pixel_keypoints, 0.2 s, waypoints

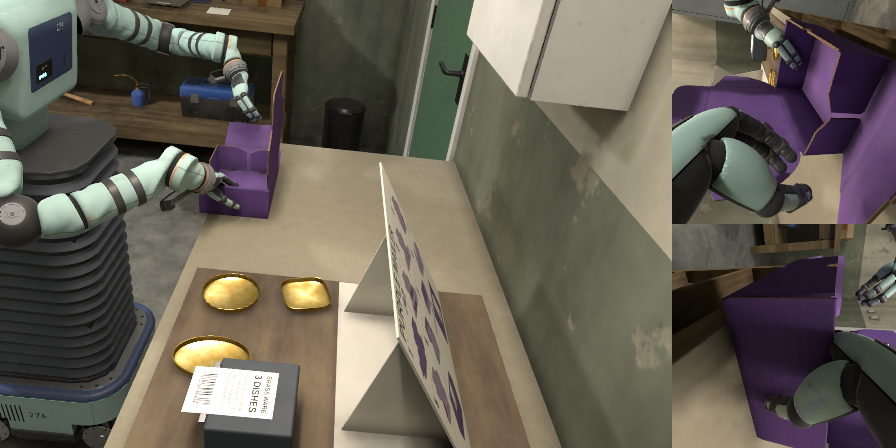R -224 -43 1216, 56 65 51, -2 -60 80, 5, tips 12 36 103, 17 53 105, 3 53 105. L -212 -284 1423, 50 76 41, -7 -43 90, 22, tips 13 -22 104, 18 -57 105, 3 -56 105. Base. Camera 657, 10 -84 -53

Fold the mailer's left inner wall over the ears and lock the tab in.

R363420504400478505401471500t502512495i500493498m500497499 L405269536422333528422334522t500501500i500500500 B500500500
